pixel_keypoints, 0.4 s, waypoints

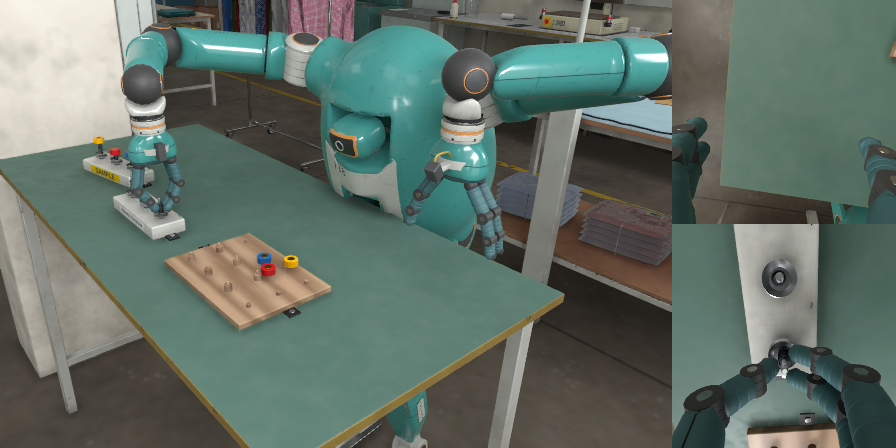R -347 -41 1158, 0 90 45, 76 -29 58, 6, tips 0 -13 146, 12 12 148, -12 9 147. L 175 11 893, -2 90 43, -74 -30 60, 126, tips 0 75 145, 12 -74 147, -12 -74 147. Camera 531, 2 -90 -43

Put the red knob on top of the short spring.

R316381500316471497333464503t500495500i500504499m500507500 L621398500
